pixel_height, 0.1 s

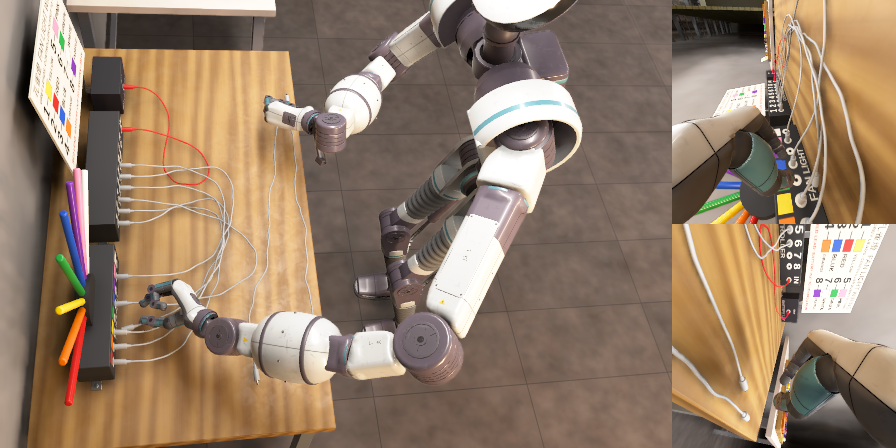R 64 1521 1318, -6 50 86, -99 -11 -1, 6, tips 21 39 153, 24 77 155, 9 54 93. L -220 1538 665, -86 51 -8, 16 12 -98, 8, tips 21 -38 153, 23 -78 155, 9 -54 93. Base. Camera 1608, 13 85 52, 99 -15 0

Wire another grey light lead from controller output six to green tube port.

R279103087500500500499t500500500m500500500 L146313050500494501501t500500500i499499500m500500499 B500500500
